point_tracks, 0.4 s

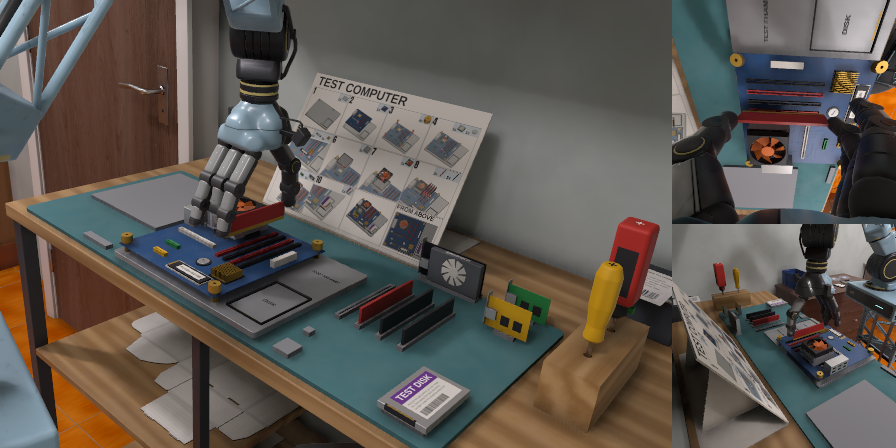R -132 -31 1074, -7 92 39, -66 25 -71, 124, tips 0 -76 176, 30 94 176, 0 71 178, -30 97 176. Base. Camera 514, 8 -92 -39
0: (257.1, 133.5, 1.027)
1: (286.0, 194.6, 1.125)
2: (221.0, 214.8, 1.022)
3: (0.000, -0.076, 0.176)
4: (0.030, 0.094, 0.176)
5: (0.000, 0.071, 0.178)
6: (-0.030, 0.097, 0.176)
base: (0.000, 0.000, 0.000)

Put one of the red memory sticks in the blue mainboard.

0: (248.9, 142.1, 1.040)
1: (275.1, 202.8, 1.133)
2: (216.8, 221.1, 1.041)
3: (0.000, -0.041, 0.177)
5: (0.000, 0.019, 0.175)
